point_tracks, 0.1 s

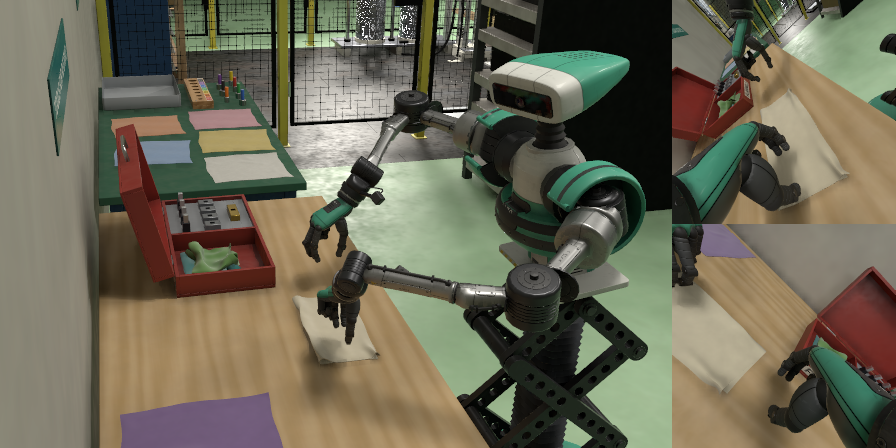R -21 73 1942, -3 91 41, -92 14 -37, 44, tips 15 18 124, 24 76 126, 6 76 125, -10 40 66, -21 39 59. L 17 223 1684, -3 91 42, 26 41 -88, 49, tips 15 -15 124, 24 -79 125, 6 -79 125, -10 -40 66, -21 -39 60. Base. Camera 951, 2 -91 -41
0: (327.6, 207.6, 1.893)
1: (338.6, 250.8, 1.954)
2: (314.4, 254.8, 1.930)
3: (0.015, 0.018, 0.124)
4: (0.024, 0.076, 0.126)
5: (0.006, 0.076, 0.125)
6: (-0.010, 0.040, 0.066)
7: (-0.021, 0.039, 0.059)
10: (345.1, 278.7, 1.634)
11: (347.7, 337.4, 1.653)
12: (338.9, 320.2, 1.714)
13: (0.015, -0.015, 0.124)
14: (0.024, -0.079, 0.125)
15: (0.006, -0.079, 0.125)
16: (-0.010, -0.040, 0.066)
17: (-0.021, -0.039, 0.060)
base: (0.000, 0.000, 0.000)

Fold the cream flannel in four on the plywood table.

0: (327.8, 207.7, 1.892)
1: (338.7, 251.0, 1.953)
2: (314.5, 255.0, 1.930)
3: (0.015, 0.017, 0.124)
7: (-0.021, 0.039, 0.058)
10: (344.0, 283.1, 1.641)
11: (346.7, 341.5, 1.660)
12: (338.0, 324.3, 1.721)
